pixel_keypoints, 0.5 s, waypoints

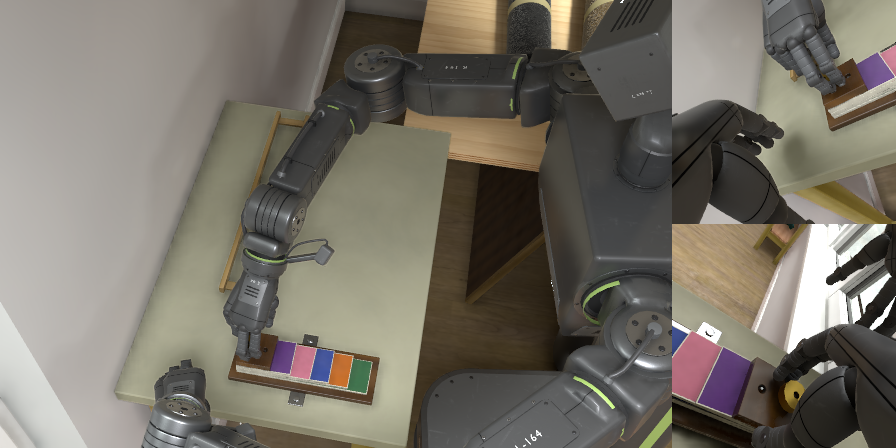R -111 166 1202, -1 60 80, -39 73 -56, 42, tips 12 13 104, 19 66 105, 7 71 106, -9 34 56, -18 33 50. L -185 251 1097, -2 54 84, 17 83 -53, 81, tips 13 10 103, 18 -89 104, 3 -90 105, -11 -90 102, -24 -88 86. Base. Camera 1117, 1 -60 -80

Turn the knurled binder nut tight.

R398578514413620512398667514t500500500i500499499m498495499r500500500l500500500 L351724500366829500360723500 B500500500
